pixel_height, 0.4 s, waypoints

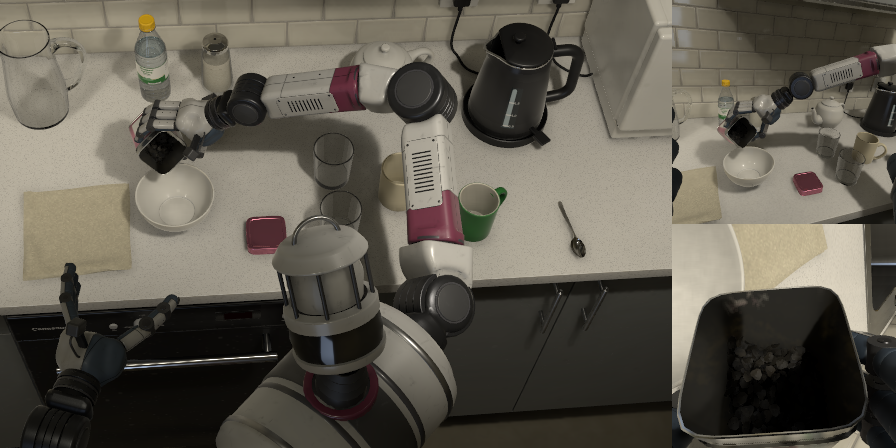R -246 1561 1219, -74 66 10, -65 -75 11, 68, tips 0 -47 145, 23 39 147, 0 39 147, -23 39 147. L -239 1310 743, 23 7 97, 97 -2 -23, 126, tips 0 76 145, 23 -74 147, 0 -74 147, -23 -74 147. Camera 1695, 5 83 55, 100 -5 0

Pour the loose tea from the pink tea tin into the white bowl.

R157140137513489499485t500521497i500489499m500489499r500488499 L119292385
